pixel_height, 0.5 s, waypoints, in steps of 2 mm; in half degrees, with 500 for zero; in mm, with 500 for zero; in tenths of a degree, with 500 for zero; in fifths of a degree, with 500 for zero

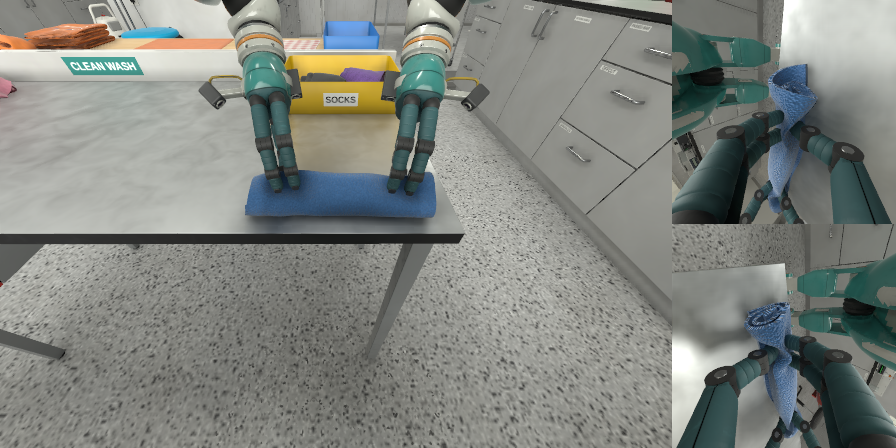R 88 194 252, -16 73 -66, -6 -68 -73, 5, tips 0 -14 146, 12 7 147, -12 8 148. L -68 193 258, 17 73 -66, -6 68 73, 4, tips 0 15 146, 12 -7 148, -12 -6 148. Base. Head 0 48. Camera 1037, 0 74 67, 100 0 0

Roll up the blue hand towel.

R401180420512499499499t500497499i500507499m500505498 L285177420512501502499t500504499i500494498m500494498 B500500500 E500500
